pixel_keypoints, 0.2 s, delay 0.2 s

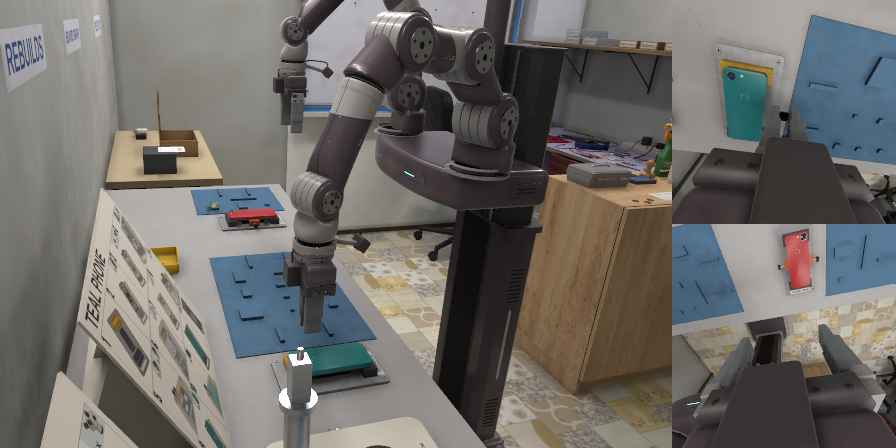R -114 -254 1359, -6 93 35, -32 -35 88, 94. L -43 165 898, -7 93 36, -32 -36 88, 14. Base. Camera 534, 6 -93 -35

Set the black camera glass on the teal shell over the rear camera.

R456278500460357500449344500 L469588411463683412467699414
